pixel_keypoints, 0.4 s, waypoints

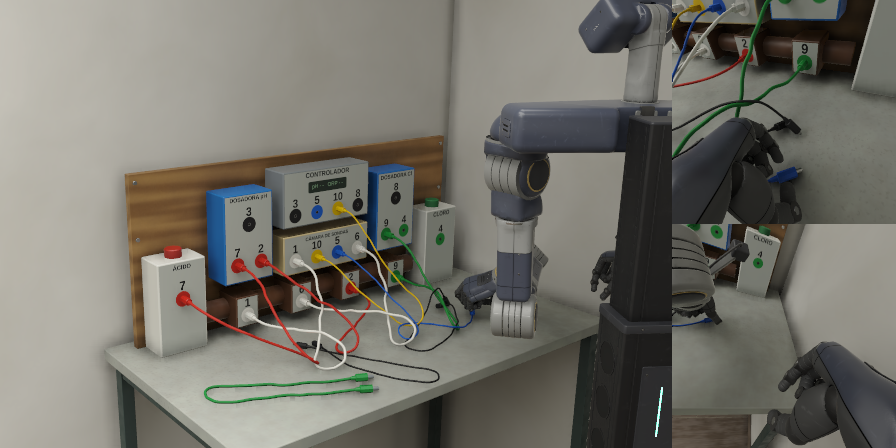R 633 160 1947, -34 88 32, -24 -41 88, 13, tips 14 27 125, 15 67 126, 6 44 75, -10 40 66, -21 39 60. L 364 209 2098, 7 70 71, 99 5 -14, 13, tips 17 -27 107, 17 -67 108, 6 -44 74, -10 -41 66, -22 -39 60. Base. Camera 769, 1 -97 -26

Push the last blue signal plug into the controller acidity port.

R783532500765603498756592502t499499499i501500500m500500500r500499500l500500500 L637590506640634506630633505t501496500i501504500m500500500r500500499l500500500 B500500500
